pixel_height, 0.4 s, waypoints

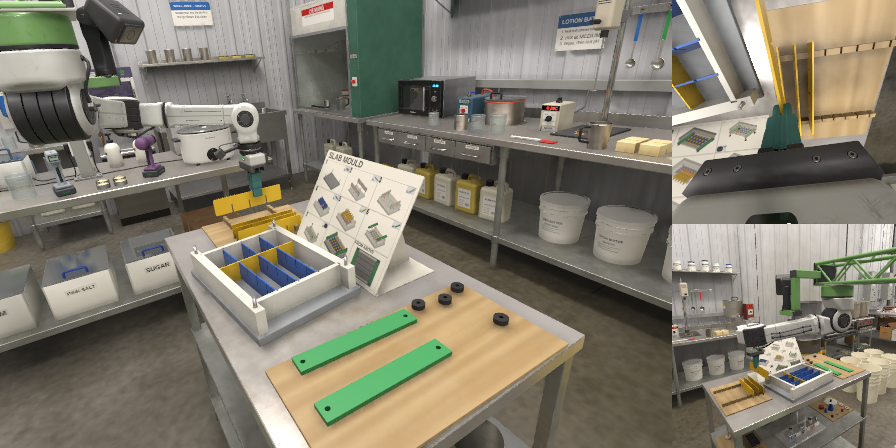R -269 359 1124, -1 100 0, -57 -1 82, 2. Base. Camera 526, -3 39 92, 100 7 0

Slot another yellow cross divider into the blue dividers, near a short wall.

R252210166498493502498 B500500500
